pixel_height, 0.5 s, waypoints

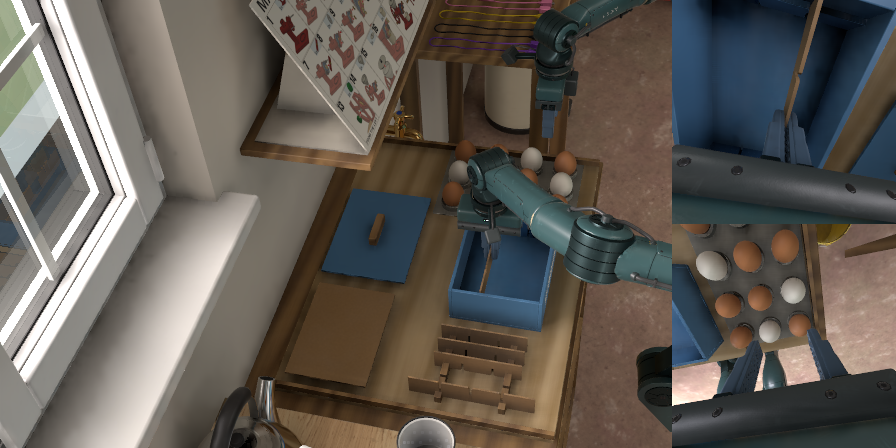R 269 1258 1432, 0 100 0, 28 0 96, 53. L 132 1351 1194, 1 100 0, -96 1 29, 2. Base. Camera 1428, -8 72 69, 99 11 0

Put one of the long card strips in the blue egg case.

L491260047500500500498
